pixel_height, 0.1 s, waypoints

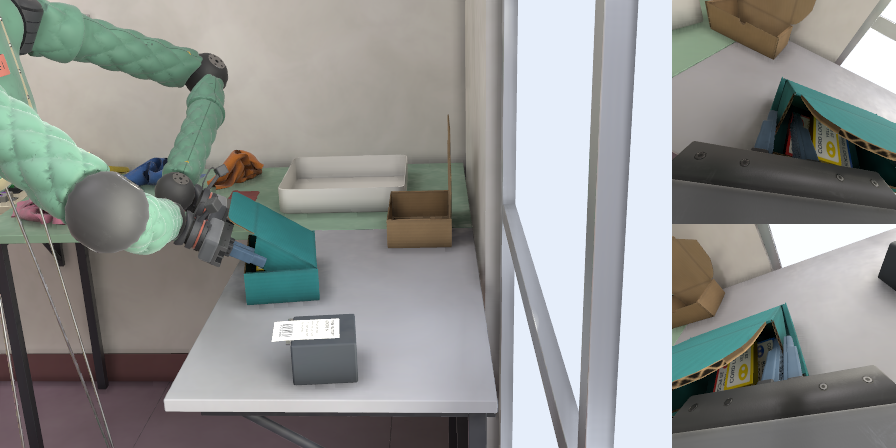R -189 643 1688, 88 47 4, -1 10 -99, 2. L -202 641 1884, 88 47 7, 13 -10 -99, 20. Base. Camera 736, -2 32 95, 100 5 0

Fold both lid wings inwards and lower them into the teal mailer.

R259259092499500501498 L253224103500500502499 B500500500
